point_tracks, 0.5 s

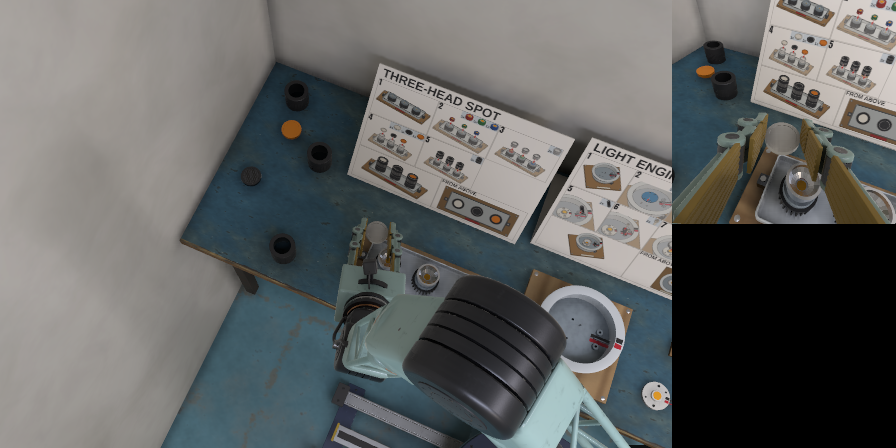R 86 19 1345, 12 -58 81, 99 16 -3, 46. Base. Camera 1412, 1 -32 -95
0: (372.2, 268.3, 1.248)
1: (360.5, 229.4, 1.346)
2: (391.9, 234.4, 1.344)
base: (0.000, 0.000, 0.000)

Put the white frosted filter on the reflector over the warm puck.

0: (385.2, 293.1, 1.234)
1: (376.0, 252.6, 1.333)
2: (403.1, 257.3, 1.330)
